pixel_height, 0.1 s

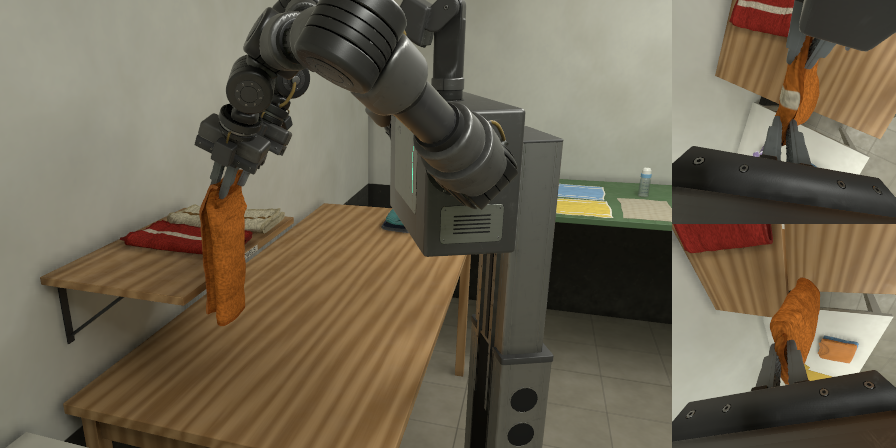R -191 249 1071, -46 87 -16, 88 44 -17, 11. L -209 248 982, -37 87 31, 88 43 -17, 8. Base. Camera 765, -1 31 95, 100 2 0

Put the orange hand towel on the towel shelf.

R238176517500500500495 L220187519500500500498 B506500455
